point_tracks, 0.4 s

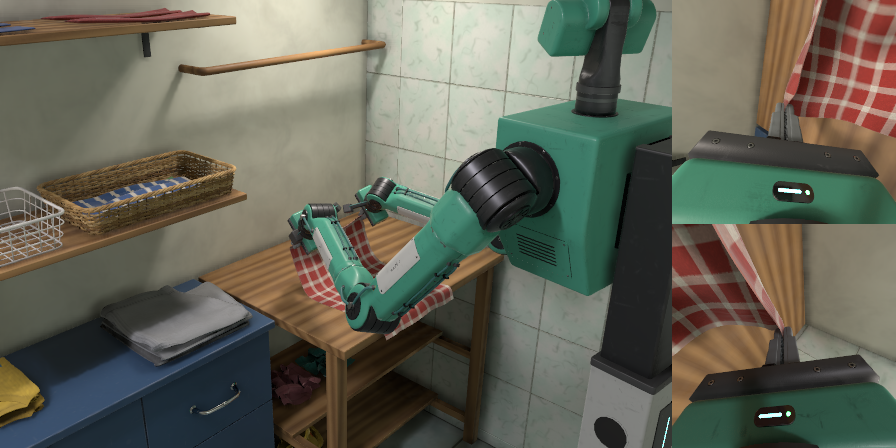R 85 -27 2030, -22 28 93, -49 -86 15, 2. L -112 55 1835, -34 35 87, 50 85 -14, 2. Base. Camera 894, 0 -92 -38
0: (372.9, 202.2, 1.918)
1: (364.0, 217.3, 2.028)
2: (360.6, 211.2, 2.032)
10: (308.2, 228.0, 1.730)
11: (297.2, 245.7, 1.834)
12: (293.4, 239.0, 1.837)
base: (0.000, 0.000, 0.000)

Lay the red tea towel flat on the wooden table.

0: (380.3, 207.0, 1.903)
1: (371.2, 221.8, 2.013)
2: (367.9, 216.3, 2.016)
10: (316.0, 233.3, 1.715)
11: (304.6, 251.2, 1.818)
12: (301.1, 245.1, 1.821)
